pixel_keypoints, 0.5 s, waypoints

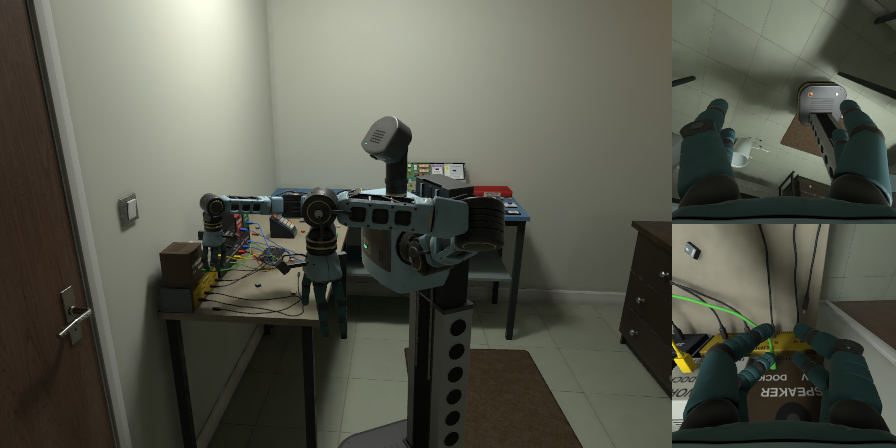R -421 144 1656, -4 95 32, -14 31 -94, 19, tips 19 -18 131, 19 18 131, -19 18 131, -19 -18 131. L -26 178 959, 1 95 31, -34 -29 90, 112, tips 19 66 131, 19 -66 131, -19 -66 131, -19 66 131. Base. Camera 1600, -1 -95 -31

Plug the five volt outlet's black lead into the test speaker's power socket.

R377533471385578474378588468t500500500i500500500m500499500r500500500 L484548500476609500496653500 B500500500
